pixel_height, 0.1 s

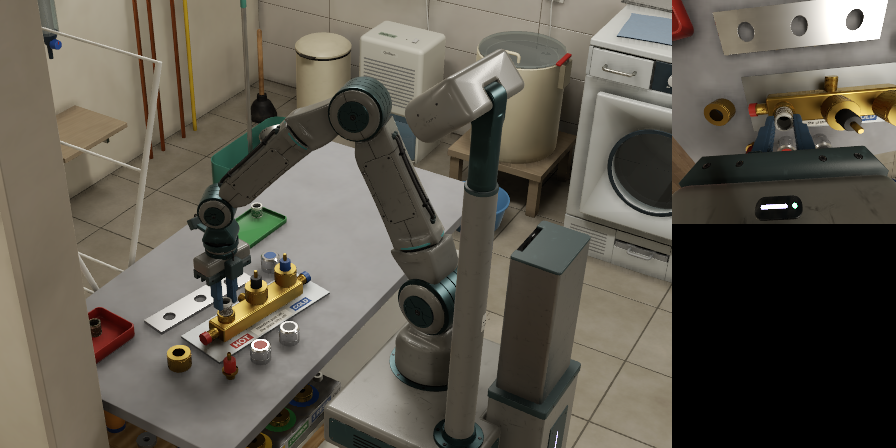R -221 1296 1691, 0 100 -1, 69 0 73, 26. Base. Camera 1387, 0 55 84, 100 0 0

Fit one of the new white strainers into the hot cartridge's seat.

R224304078500500500496 B500500500
